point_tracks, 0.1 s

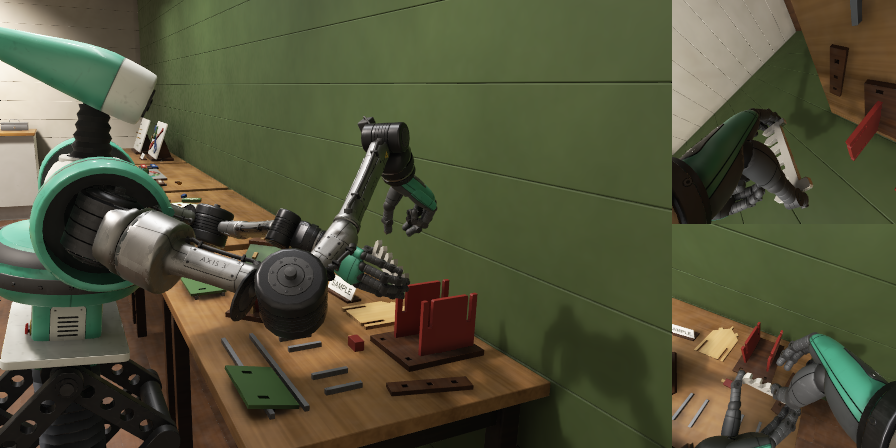R 122 7 1106, -25 81 53, 90 0 43, 29, tips 15 25 124, 24 68 125, 7 69 125, -10 41 66, -21 39 60. L 102 92 1135, 90 5 42, -32 -57 75, 96, tips 16 19 119, 21 -115 120, 4 -113 122, -13 -113 118, -28 -104 103. Base. Camera 576, 2 -97 -23
0: (418.6, 173.1, 1.042)
1: (387.4, 226.6, 1.095)
2: (408.9, 226.4, 1.116)
3: (0.015, 0.025, 0.124)
4: (0.024, 0.068, 0.125)
5: (0.007, 0.069, 0.125)
6: (-0.010, 0.041, 0.066)
7: (-0.021, 0.039, 0.060)
10: (331.8, 268.5, 1.084)
11: (375.8, 251.4, 1.178)
12: (398.7, 288.7, 1.091)
13: (0.016, 0.019, 0.119)
14: (0.021, -0.115, 0.120)
15: (0.004, -0.113, 0.122)
16: (-0.013, -0.113, 0.118)
17: (-0.028, -0.104, 0.103)
base: (0.000, 0.000, 0.000)

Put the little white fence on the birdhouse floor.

0: (418.6, 173.1, 1.042)
1: (387.5, 226.5, 1.095)
2: (408.8, 226.4, 1.116)
10: (332.4, 269.1, 1.085)
11: (376.4, 249.8, 1.178)
12: (399.9, 287.3, 1.092)
13: (0.013, 0.009, 0.121)
14: (0.021, -0.105, 0.124)
15: (0.004, -0.104, 0.124)
16: (-0.012, -0.108, 0.120)
17: (-0.028, -0.104, 0.102)
